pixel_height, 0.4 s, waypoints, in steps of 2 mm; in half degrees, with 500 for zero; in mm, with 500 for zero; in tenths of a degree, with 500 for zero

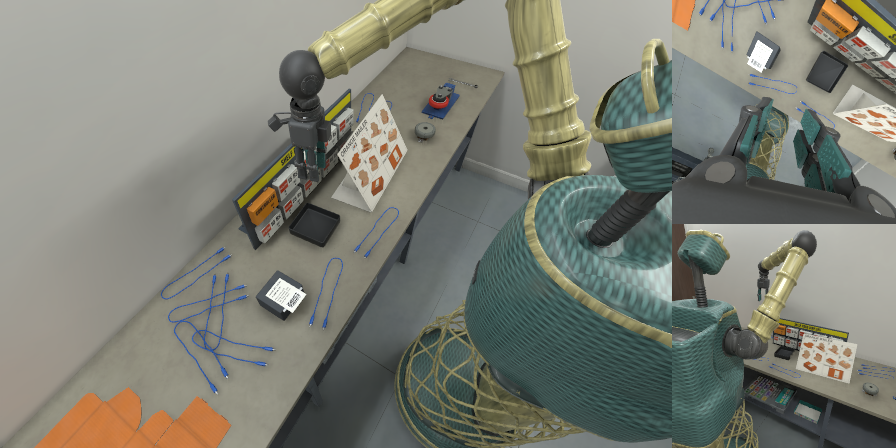R -81 578 601, -1 100 -4, 31 4 95, 40. Base. Camera 1912, -3 81 59, 100 4 0

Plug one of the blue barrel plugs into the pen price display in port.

R329135649484452501500
